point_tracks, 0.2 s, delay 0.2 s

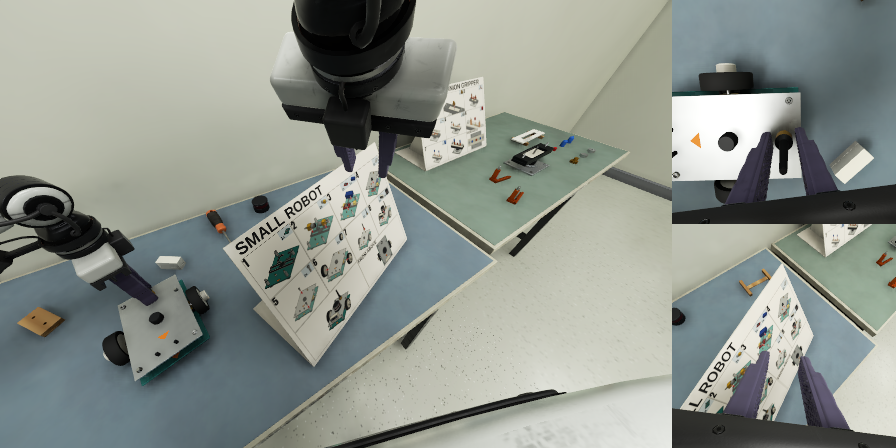R 44 -85 318, 18 18 97, 95 22 -22, 38. L -417 151 491, 0 70 71, -75 -47 47, 30. Base. Camera 1370, 0 -70 -72
0: (359.9, 103.7, 0.202)
1: (346.2, 159.6, 0.324)
2: (386.0, 166.4, 0.311)
10: (104.7, 259.6, 0.406)
11: (140.8, 285.1, 0.503)
12: (148.8, 298.9, 0.480)
base: (0.000, 0.000, 0.000)

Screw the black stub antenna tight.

0: (359.9, 103.7, 0.202)
1: (346.2, 159.6, 0.324)
2: (386.0, 166.3, 0.311)
10: (104.8, 259.9, 0.406)
11: (142.2, 287.0, 0.500)
12: (147.8, 296.8, 0.483)
